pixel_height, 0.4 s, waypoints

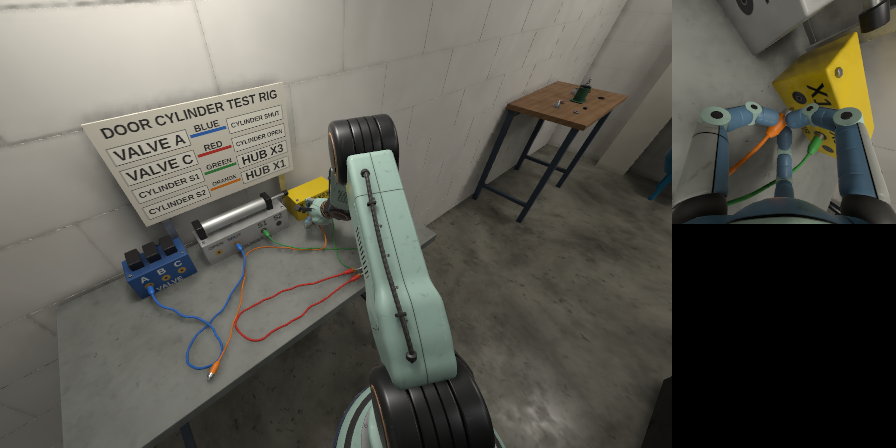R -95 659 760, -47 67 58, 47 -37 80, 11, tips 0 -15 132, 9 5 131, -13 8 132. Base. Camera 704, 0 68 73, 100 0 0

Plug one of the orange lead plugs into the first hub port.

R307212041500499499489t500504497i500499500m504495496 B500500500
